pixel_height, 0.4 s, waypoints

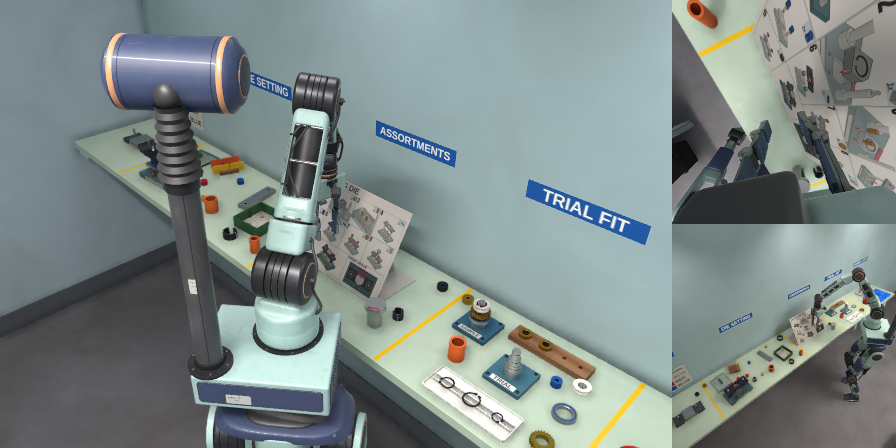R -30 923 1430, 0 100 2, 82 -1 57, 49. Base. Camera 1089, 0 53 85, 100 0 0

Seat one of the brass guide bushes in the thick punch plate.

R366250164499516499500 B500500500
